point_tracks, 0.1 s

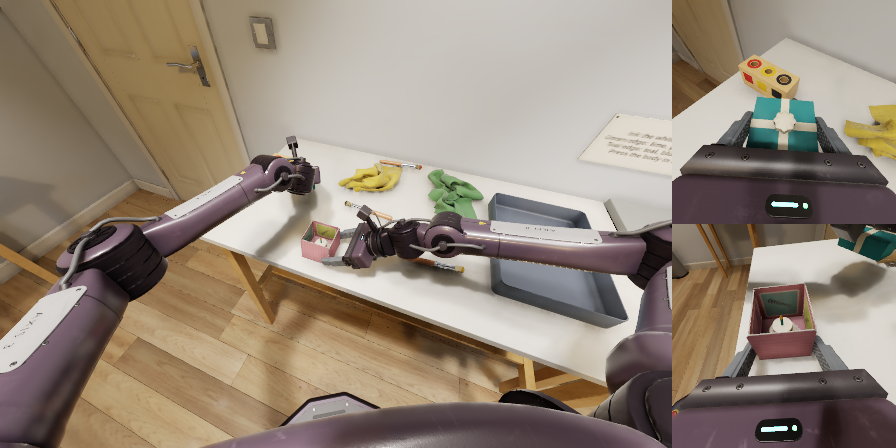R -7 63 637, -76 15 63, 37 -69 62, 80. L -115 -151 757, -15 -22 97, 99 -12 12, 87. Base. Head -9 48. Camera 545, 0 -66 -75
0: (371.3, 242.5, 0.561)
1: (324.9, 261.9, 0.606)
2: (339.3, 233.3, 0.667)
10: (298.6, 175.8, 0.641)
11: (315.4, 173.2, 0.763)
12: (281.4, 176.5, 0.750)
base: (0.000, 0.000, 0.000)
head: (-0.159, 0.839)

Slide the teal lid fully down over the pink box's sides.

0: (371.4, 242.5, 0.561)
1: (325.0, 262.0, 0.606)
2: (339.4, 233.3, 0.667)
10: (292.6, 170.6, 0.605)
11: (316.0, 170.3, 0.723)
12: (281.6, 169.9, 0.721)
head: (-0.157, 0.837)
